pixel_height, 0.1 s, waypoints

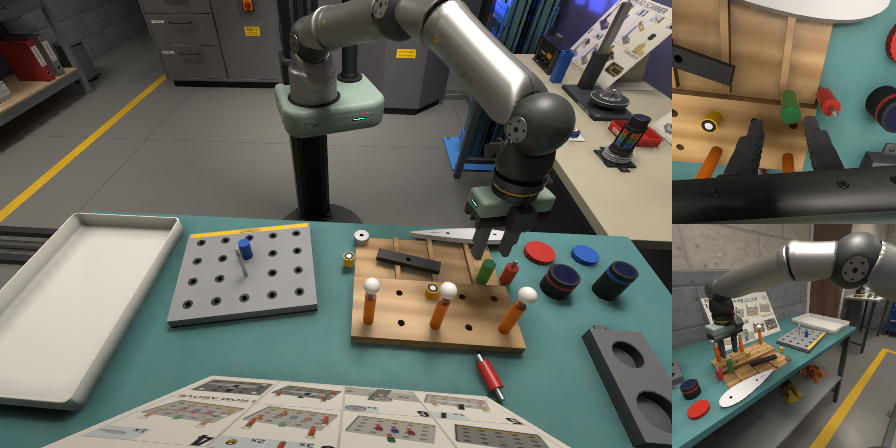R 259 433 372, 1 100 -8, 99 0 13, 38. Base. Camera 538, -1 70 71, 100 1 0

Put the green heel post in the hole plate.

R494251101500500499500 B500500500
